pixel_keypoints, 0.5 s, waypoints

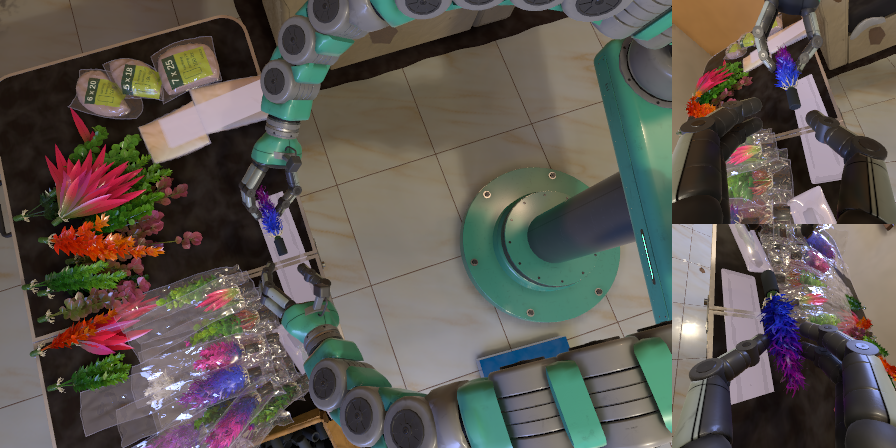R -130 -28 945, -22 90 37, -83 3 -56, 29, tips 0 -24 145, 12 23 146, -12 21 146. L -86 85 879, -42 -62 67, 87 -5 50, 45, tips 0 32 145, 12 -31 147, -12 -31 146. Camera 1028, 0 -20 -98

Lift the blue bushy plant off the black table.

R442385509439476499423476509t500511496i500490497m500493498 L479639529466561519438570528t500493499i500506499m500506499
